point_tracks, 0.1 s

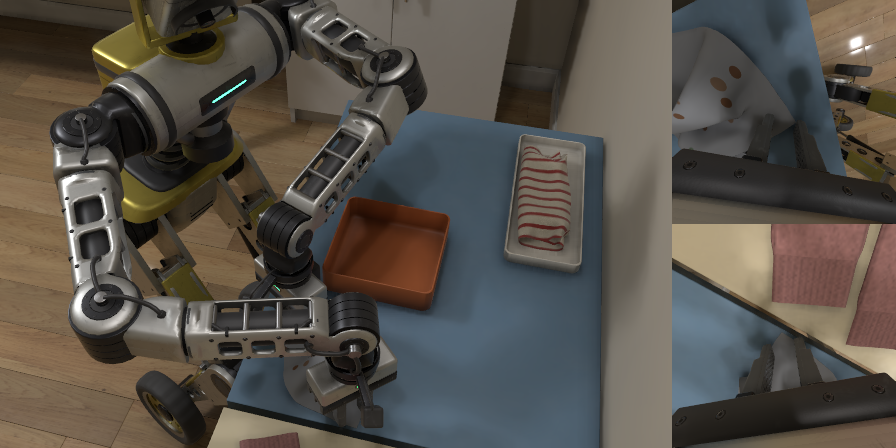R 22 262 1014, 1 68 73, -88 36 -32, 27. L -65 151 1119, 1 68 73, -67 -54 51, 26. Base. Camera 939, -1 -69 -73
0: (351.2, 363.4, 0.927)
1: (364.9, 402.6, 1.022)
2: (336.0, 417.3, 1.007)
10: (288.5, 271.4, 1.032)
11: (283.7, 311.8, 1.131)
12: (302.8, 330.0, 1.107)
base: (0.000, 0.000, 0.000)

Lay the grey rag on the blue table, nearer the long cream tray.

0: (351.0, 367.9, 0.935)
1: (364.8, 406.6, 1.030)
2: (336.1, 421.1, 1.015)
10: (289.0, 276.6, 1.041)
11: (284.1, 316.4, 1.140)
12: (303.2, 334.5, 1.116)
